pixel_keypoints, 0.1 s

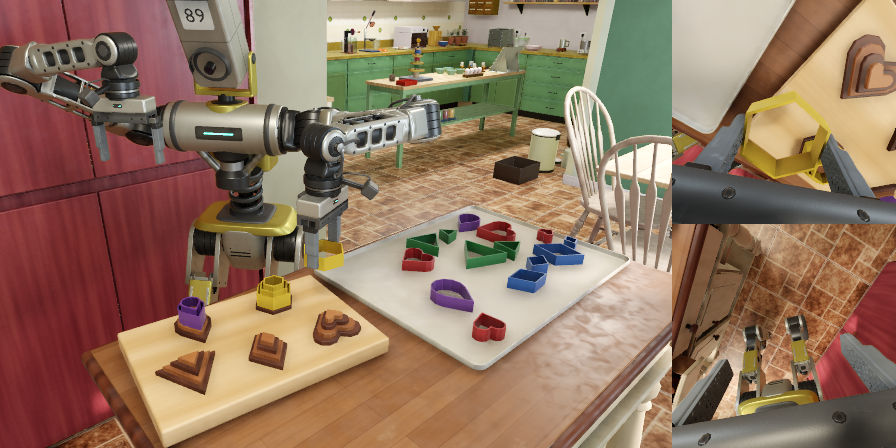R -420 -140 1051, -1 92 40, -99 -7 13, 110. L -23 53 948, -1 92 40, -45 36 -82, 71. Base. Camera 546, 1 -92 -40

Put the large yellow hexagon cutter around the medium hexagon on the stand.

R288309500326400500268395500 L457449475447557477471528475 B500500500
